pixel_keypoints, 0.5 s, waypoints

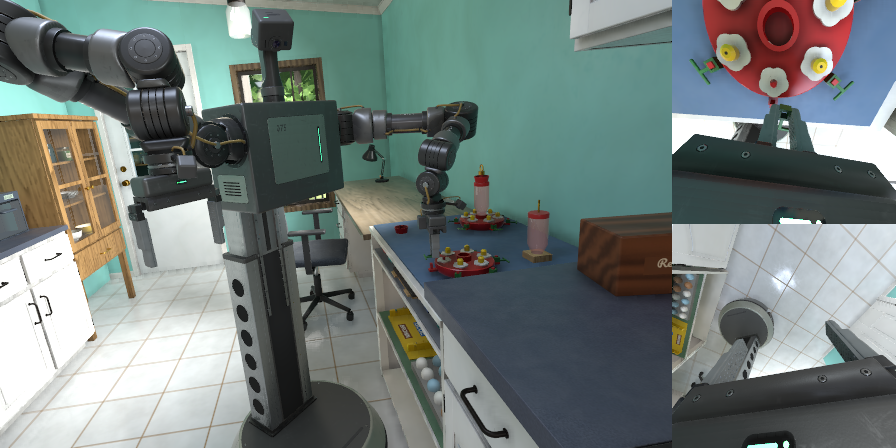R -241 37 626, 10 96 25, -63 26 -73, 110. L 290 83 1138, 10 96 25, -4 25 -97, 15. Base. Camera 481, -10 -96 -25

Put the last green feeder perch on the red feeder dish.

R337423501 L591488519593548523591544515 B500500500
